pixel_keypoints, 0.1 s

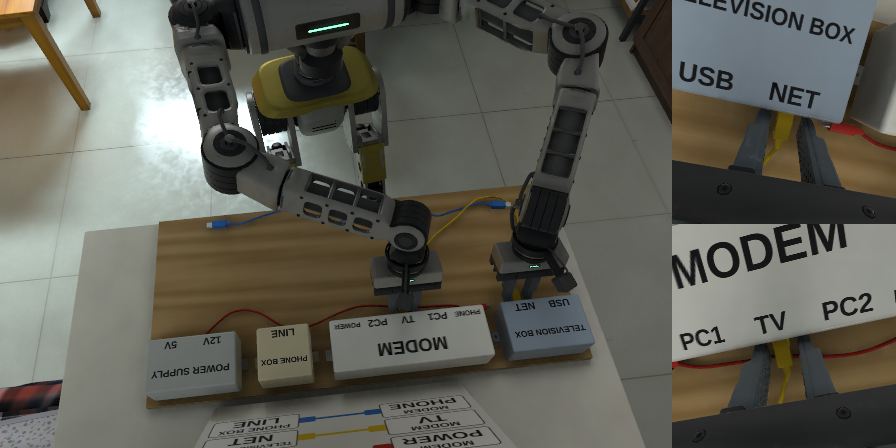R 120 148 937, 5 70 71, -99 11 -4, 26. L 324 126 943, 5 70 71, -99 10 -4, 26. Base. Camera 942, -2 -50 -87

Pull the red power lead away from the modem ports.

R569554497577619497554622498 L693536500666605500691601500 B500500500
